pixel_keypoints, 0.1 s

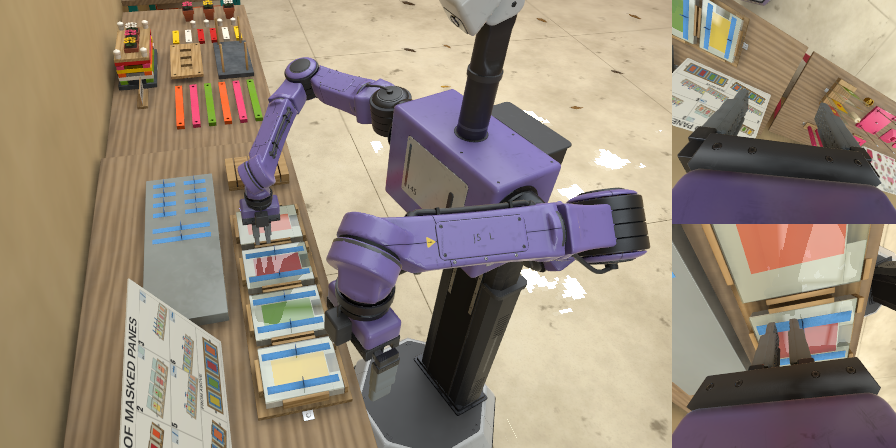R -193 36 1433, -3 73 68, 97 -14 19, 18. L 30 181 733, -3 73 68, 50 60 -63, 94. Base. Camera 1054, 2 -73 -68

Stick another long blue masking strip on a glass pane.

R399463507396516507410513507 L526615500 B500500500
